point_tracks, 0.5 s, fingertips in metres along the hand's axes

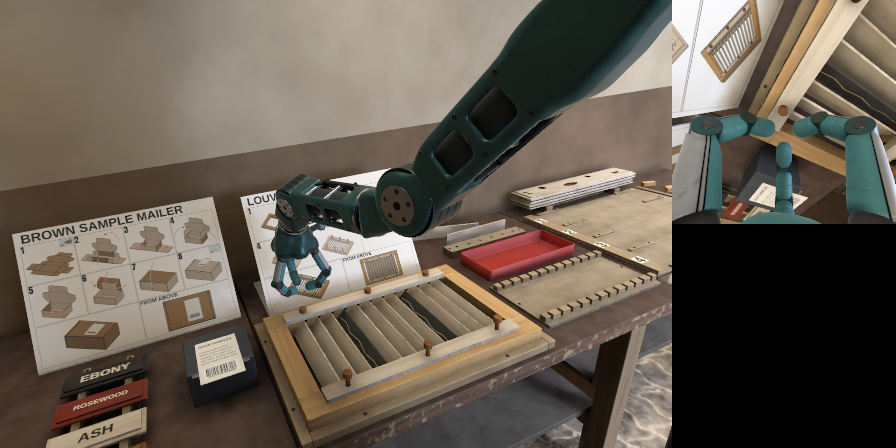R -77 141 881, 7 92 38, 39 33 -86, 24, tips 0 -20 137, 17 10 136, -17 10 137. Base. Camera 1369, -8 -92 -38
0: (292.9, 238.0, 0.835)
1: (296.1, 283.9, 0.900)
2: (302.6, 293.4, 0.862)
3 thumb: (0.000, -0.020, 0.137)
4 index: (0.017, 0.010, 0.136)
5 middle: (-0.017, 0.010, 0.137)
base: (0.000, 0.000, 0.000)

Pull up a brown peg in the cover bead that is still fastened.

0: (294.6, 253.4, 0.849)
1: (297.6, 297.4, 0.914)
2: (304.0, 307.4, 0.876)
3 thumb: (0.000, -0.021, 0.136)
4 index: (0.018, 0.010, 0.136)
5 middle: (-0.018, 0.010, 0.137)
